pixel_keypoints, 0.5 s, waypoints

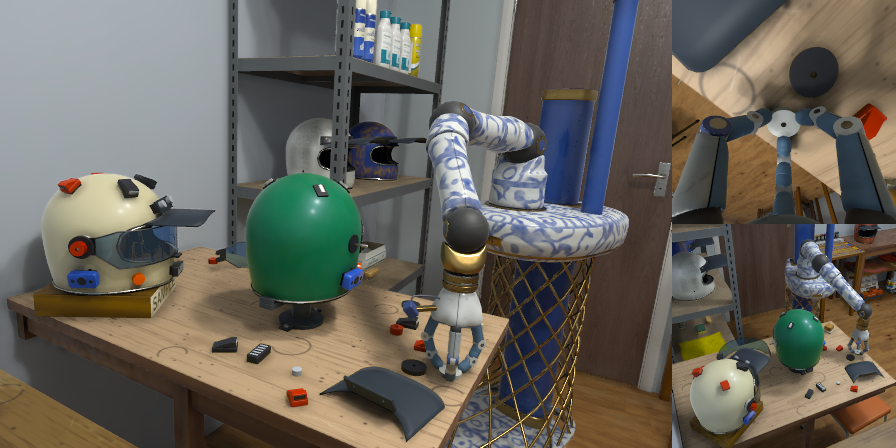R 204 255 836, -5 98 21, 24 -19 95, 32, tips 0 -24 146, 20 12 145, -21 12 145. Base. Camera 429, 5 -98 -21

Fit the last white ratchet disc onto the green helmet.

R622586490614689498615675483t500503499i497498499m504499499 B500500500
